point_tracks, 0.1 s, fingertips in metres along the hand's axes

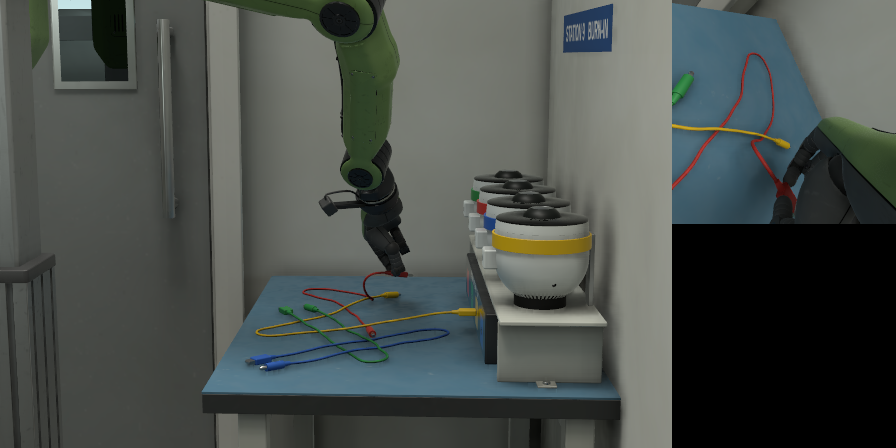R 100 84 1693, 43 90 9, -14 -3 99, 4, tips 18 33 106, 18 60 108, 7 45 63, -10 43 56. Base. Camera 406, -1 -99 -16
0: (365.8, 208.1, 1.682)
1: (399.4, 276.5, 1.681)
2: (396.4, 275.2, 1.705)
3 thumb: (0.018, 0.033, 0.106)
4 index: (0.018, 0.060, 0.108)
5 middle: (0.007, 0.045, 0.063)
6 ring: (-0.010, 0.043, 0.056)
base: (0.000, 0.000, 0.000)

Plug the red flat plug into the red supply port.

0: (367.8, 209.6, 1.666)
1: (397.0, 279.5, 1.679)
2: (391.8, 278.3, 1.697)
3 thumb: (0.018, 0.044, 0.101)
4 index: (0.020, 0.050, 0.102)
